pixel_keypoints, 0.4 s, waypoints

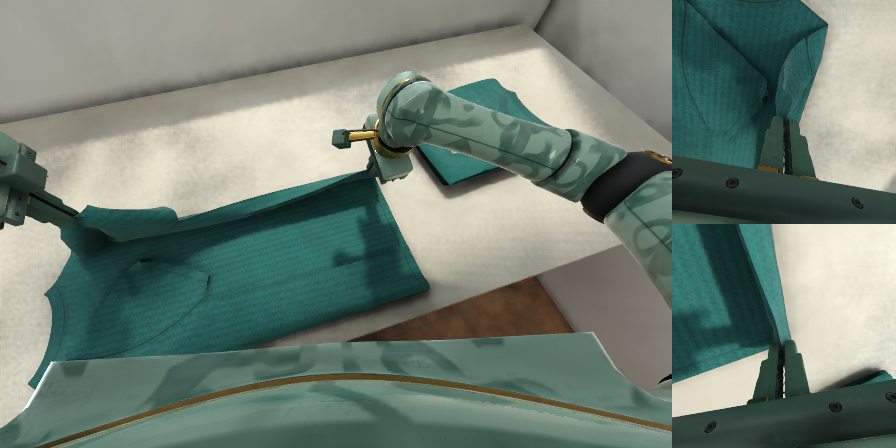R 78 -116 555, -10 16 98, -29 -95 13, 4. L -404 -10 395, -1 42 91, -30 -87 40, 4. Base. Camera 1311, 0 -47 -89

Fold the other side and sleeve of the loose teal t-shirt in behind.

R557397498539435501536423498 L151478535243528518241546521 B500500500
